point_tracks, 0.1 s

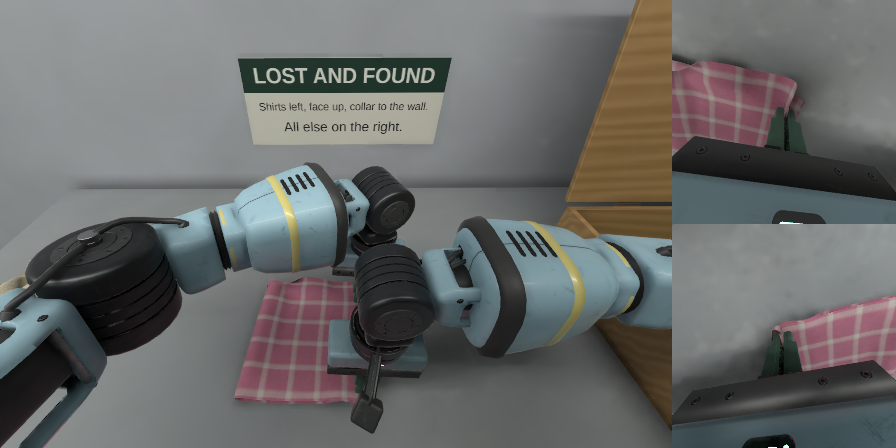R 40 224 436, -7 76 65, -100 -6 -3, 2. L 44 126 551, -7 76 64, 100 7 3, 3. Base. Head 0 40. Camera 474, 0 -77 -64
0: (376.6, 337.4, 0.358)
1: (371.2, 382.2, 0.436)
2: (355.3, 381.5, 0.435)
10: (369.7, 245.4, 0.474)
11: (366.1, 294.1, 0.552)
12: (353.4, 293.3, 0.551)
base: (0.000, 0.000, 0.000)
head: (0.000, 0.698)

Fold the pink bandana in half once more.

0: (380.1, 339.8, 0.361)
1: (376.8, 384.2, 0.439)
2: (353.3, 382.9, 0.437)
10: (372.6, 247.3, 0.477)
11: (371.6, 295.8, 0.555)
12: (350.7, 294.2, 0.553)
head: (0.001, 0.701)
